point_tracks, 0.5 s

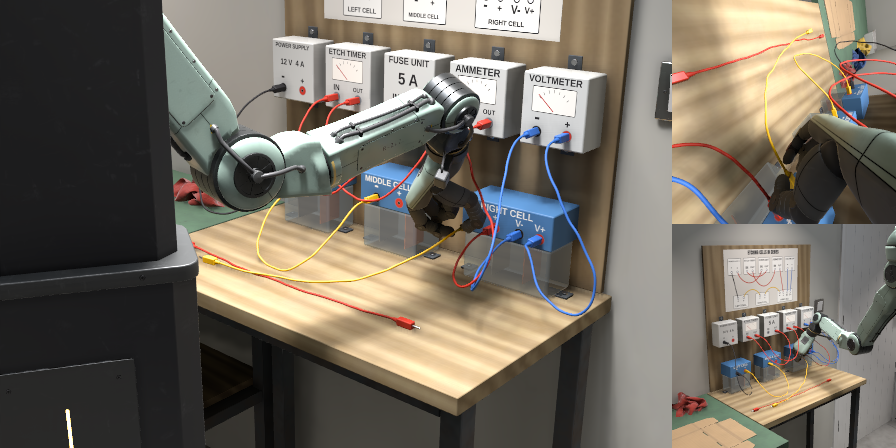R 208 14 1473, 60 68 44, -69 15 71, 9, tips 22 36 128, 24 75 130, 8 53 83, -14 50 73. Base. Camera 592, 0 -94 -33
0: (420.9, 180.5, 1.421)
1: (468.4, 230.1, 1.463)
2: (454.5, 232.6, 1.484)
3: (0.022, 0.036, 0.128)
4: (0.024, 0.075, 0.130)
5: (0.008, 0.053, 0.083)
6: (-0.014, 0.050, 0.073)
base: (0.000, 0.000, 0.000)

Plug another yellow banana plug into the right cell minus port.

0: (420.7, 179.9, 1.422)
1: (466.5, 231.1, 1.464)
2: (454.6, 233.3, 1.481)
3: (0.022, 0.039, 0.129)
4: (0.024, 0.071, 0.130)
5: (0.008, 0.052, 0.090)
6: (-0.014, 0.049, 0.080)
